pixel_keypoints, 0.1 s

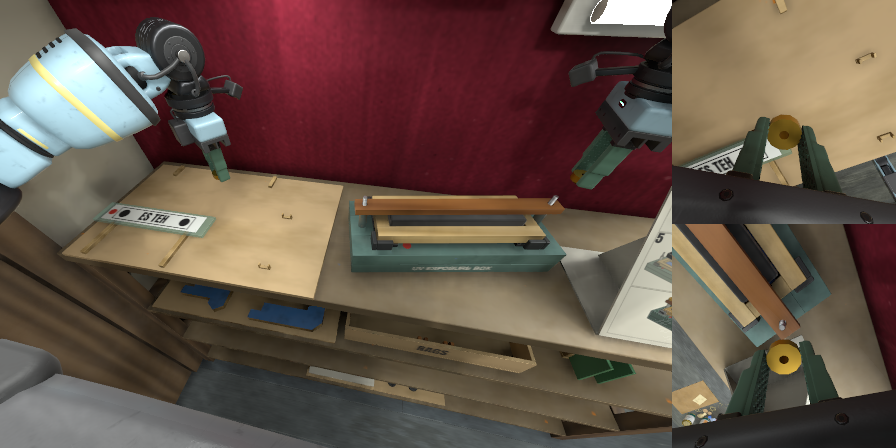R 408 -82 409, -1 69 72, 40 -66 63, 31. L -240 -110 515, -1 68 73, 66 55 -51, 29. Base. Camera 431, 0 -68 -73

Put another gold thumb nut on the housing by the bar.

R817306500752433508747413493 L389321479413419486402406480 B500500500
